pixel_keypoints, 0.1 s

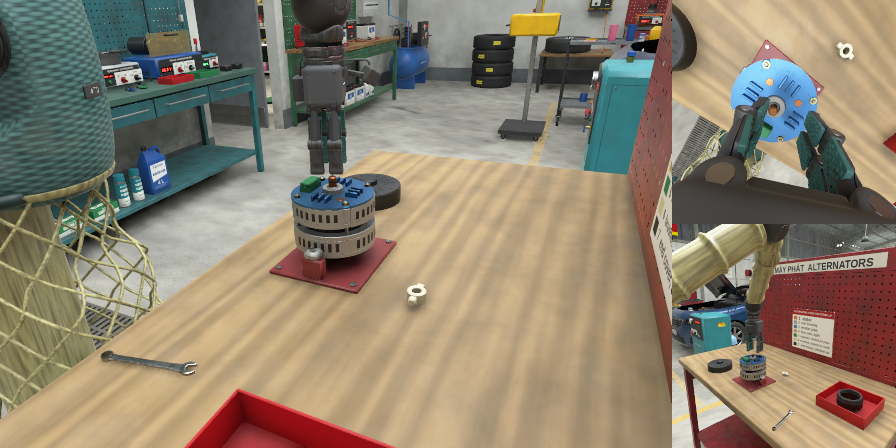R -12 -108 766, 4 91 42, -11 42 -90, 48. Camera 424, -4 -90 -42

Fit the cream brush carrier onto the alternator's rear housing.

R513296455509403460521423457
